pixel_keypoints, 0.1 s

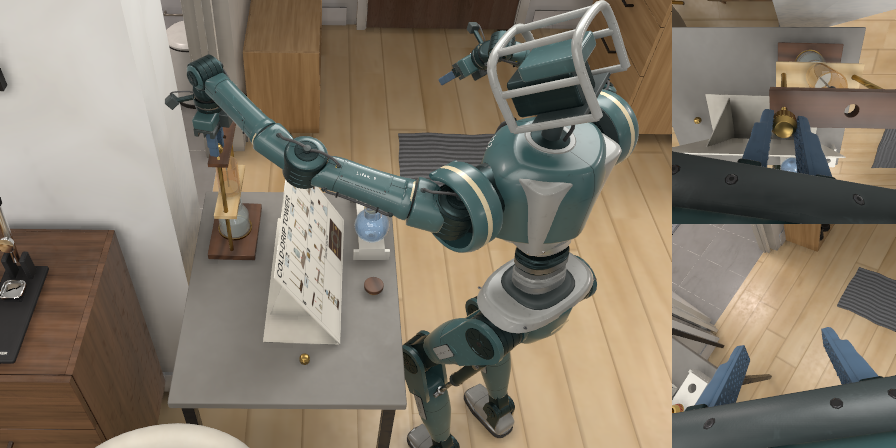R 333 -422 1910, -43 15 89, 76 -48 45, 76. L -279 -181 1584, -1 67 74, 23 -72 66, 23. Base. Camera 1450, 2 -67 -74

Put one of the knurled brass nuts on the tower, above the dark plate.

R642253500 L374328505382384500380393509 B500500500
